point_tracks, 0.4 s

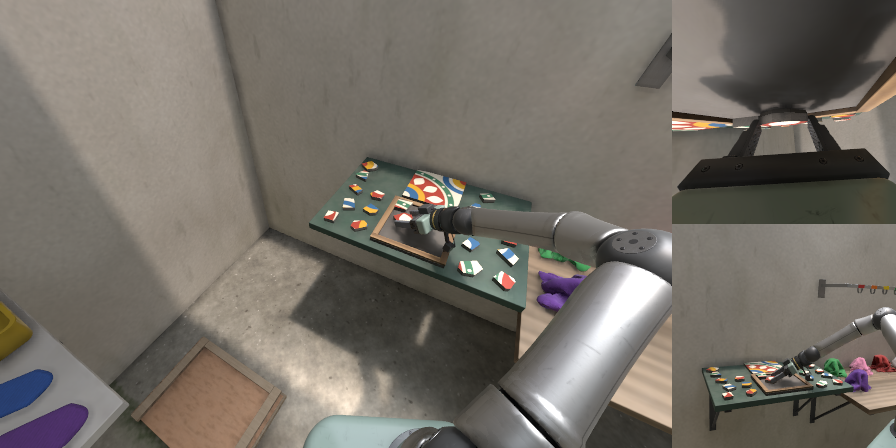R 233 -19 918, -53 -5 85, -77 45 -45, 67. Camera 665, 0 -72 -70
0: (435.0, 218.5, 0.816)
1: (413.3, 211.8, 0.937)
2: (396.3, 223.1, 0.898)

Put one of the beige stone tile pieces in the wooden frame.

0: (435.0, 219.6, 0.819)
1: (414.4, 212.0, 0.943)
2: (395.3, 224.8, 0.899)
